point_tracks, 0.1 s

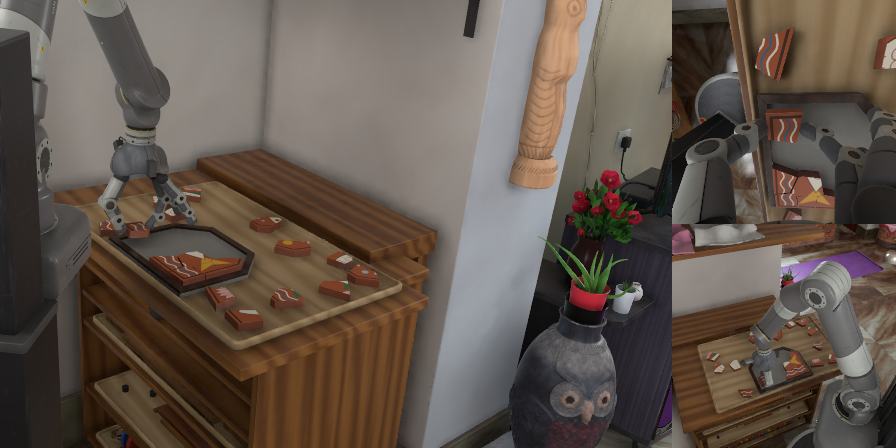R -416 -5 1568, -14 92 36, 78 -12 62, 42, tips 0 -35 176, 30 112 167, 0 31 178, -30 112 166. Base. Camera 706, 10 -92 -38
0: (138.1, 166.1, 1.525)
1: (121.1, 222.6, 1.549)
2: (149.4, 219.0, 1.587)
3: (0.000, -0.035, 0.176)
4: (0.030, 0.112, 0.167)
5: (0.000, 0.031, 0.178)
6: (-0.030, 0.112, 0.166)
base: (0.000, 0.000, 0.000)

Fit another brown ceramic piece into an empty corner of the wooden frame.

0: (139.2, 169.5, 1.528)
1: (125.0, 225.3, 1.556)
2: (146.3, 222.8, 1.585)
3: (0.000, -0.033, 0.175)
4: (0.030, 0.111, 0.167)
5: (0.000, 0.027, 0.177)
